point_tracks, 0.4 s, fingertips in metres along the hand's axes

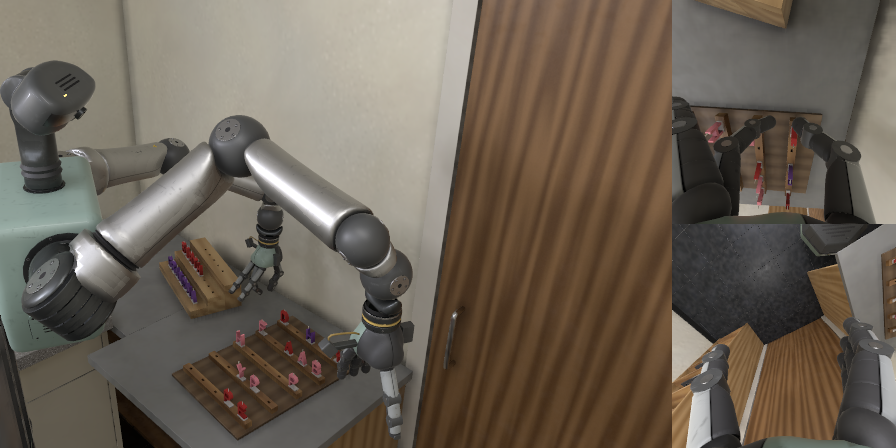R 60 279 1021, -5 89 45, -40 -44 81, 126, tips 0 -75 145, 23 74 147, 0 74 147, -23 74 147. L -210 190 1864, -11 90 42, 75 -20 63, 18, tips 0 19 145, 23 -102 130, 0 -17 147, -23 -101 131. Base. Camera 2006, 5 -89 -45
0: (378.5, 335.4, 0.966)
1: (393.4, 426.5, 0.962)
2: (353.2, 367.2, 1.080)
3 thumb: (0.000, -0.075, 0.145)
4 index: (0.023, 0.074, 0.147)
5 middle: (0.000, 0.074, 0.147)
6 ring: (-0.023, 0.074, 0.147)
10: (266.8, 251.2, 1.814)
11: (269.4, 285.3, 1.876)
12: (258.8, 288.7, 1.852)
13 thumb: (0.000, 0.019, 0.145)
14 index: (0.023, -0.102, 0.130)
15 middle: (0.000, -0.017, 0.147)
16 ring: (-0.023, -0.101, 0.131)
base: (0.000, 0.000, 0.000)

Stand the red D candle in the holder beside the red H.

0: (378.8, 335.9, 0.966)
1: (393.6, 427.0, 0.961)
2: (353.4, 367.5, 1.079)
10: (283.2, 262.4, 1.789)
11: (285.3, 296.3, 1.852)
12: (275.1, 300.2, 1.827)
13 thumb: (0.000, 0.018, 0.145)
14 index: (0.023, -0.103, 0.129)
16 ring: (-0.023, -0.104, 0.128)
